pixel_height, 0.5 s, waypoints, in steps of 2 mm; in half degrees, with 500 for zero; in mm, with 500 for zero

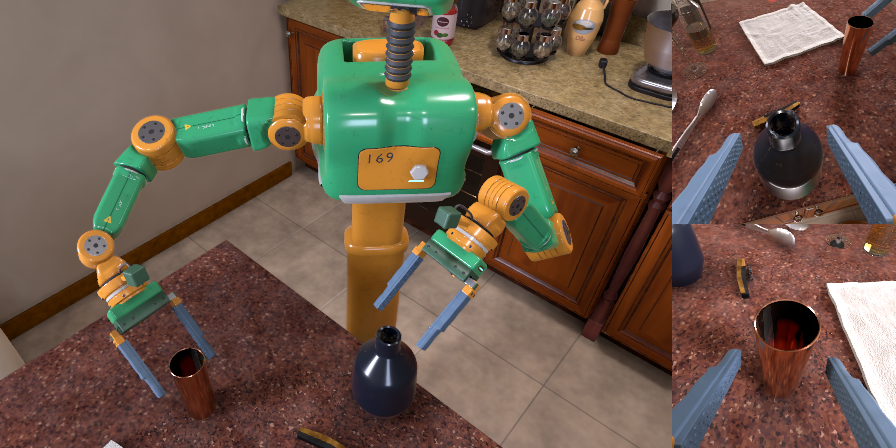R -237 693 454, 59 61 -53, -68 1 -74, 80. L 95 603 475, -63 61 -48, -61 1 79, 80. Camera 1695, 0 66 75, 100 0 0

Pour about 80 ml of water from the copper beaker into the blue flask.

R162332532500500499500 L423287570500500501500
